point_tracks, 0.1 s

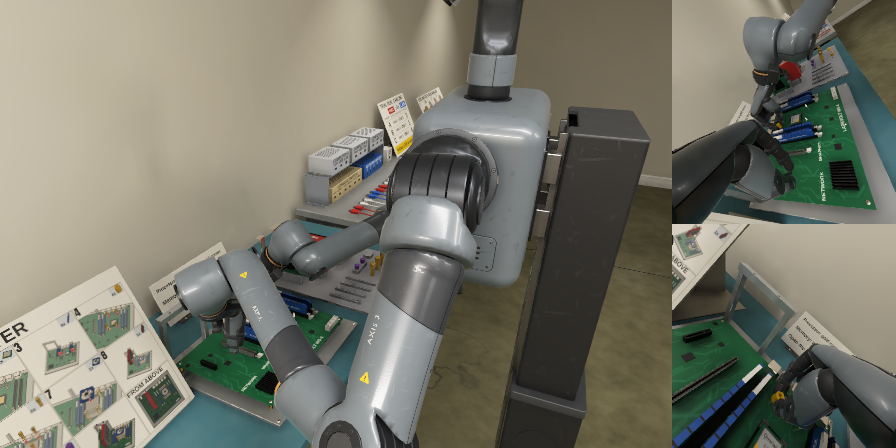R -203 203 1095, -2 91 41, -96 -13 23, 0, tips 16 36 123, 24 58 125, 6 45 63, -14 43 57. L -193 226 892, 0 90 43, 6 43 -90, 0, tips 17 -36 124, 24 -56 125, 6 -44 75, -13 -40 67. Base. Camera 702, 0 -90 -43
0: (245.5, 264.9, 1.046)
1: (252.3, 310.6, 1.093)
2: (244.4, 309.1, 1.097)
3: (0.016, 0.036, 0.123)
4: (0.024, 0.058, 0.125)
5: (0.006, 0.045, 0.063)
6: (-0.014, 0.043, 0.057)
10: (227.3, 288.4, 0.840)
11: (233.0, 345.1, 0.883)
12: (234.5, 338.2, 0.901)
13: (0.017, -0.036, 0.124)
14: (0.024, -0.056, 0.125)
15: (0.006, -0.044, 0.075)
16: (-0.013, -0.040, 0.067)
base: (0.000, 0.000, 0.000)

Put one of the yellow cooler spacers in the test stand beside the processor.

0: (245.5, 265.6, 1.047)
1: (252.3, 311.2, 1.093)
2: (244.3, 309.7, 1.098)
3: (0.018, 0.044, 0.121)
4: (0.024, 0.051, 0.123)
5: (0.006, 0.045, 0.064)
6: (-0.013, 0.043, 0.057)
10: (227.4, 288.4, 0.840)
11: (233.0, 345.1, 0.883)
12: (234.5, 338.2, 0.901)
15: (0.006, -0.044, 0.076)
